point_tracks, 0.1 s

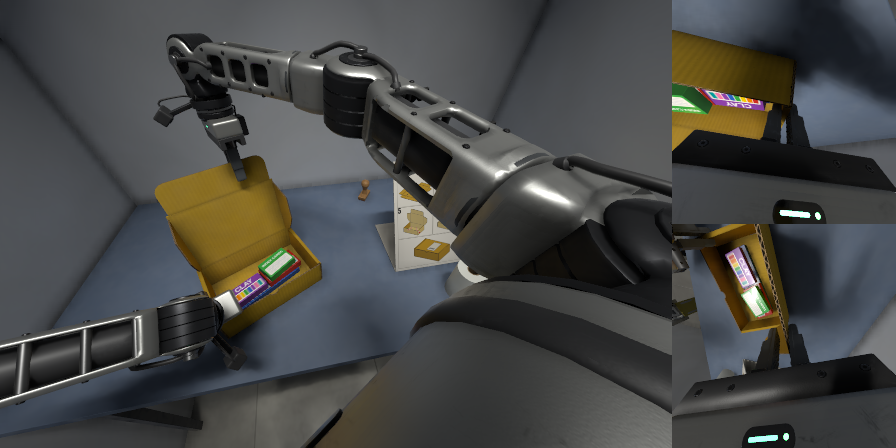R -218 -114 503, 6 76 64, -60 -49 64, 14. L -257 196 478, -31 32 90, -80 42 -42, 9. Base. Head -39 45. Camera 544, 0 -71 -70
0: (216.2, 114.7, 0.425)
1: (240.2, 174.8, 0.492)
2: (235.3, 169.6, 0.513)
10: (201.9, 318.2, 0.371)
11: (207.7, 318.8, 0.472)
12: (221.5, 310.9, 0.484)
base: (0.000, 0.000, 0.000)
head: (-0.673, 0.779)

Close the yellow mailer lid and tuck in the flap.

0: (216.4, 114.8, 0.428)
1: (239.1, 173.8, 0.498)
2: (236.2, 170.7, 0.510)
10: (203.1, 320.7, 0.377)
11: (211.6, 320.0, 0.481)
12: (221.1, 314.6, 0.489)
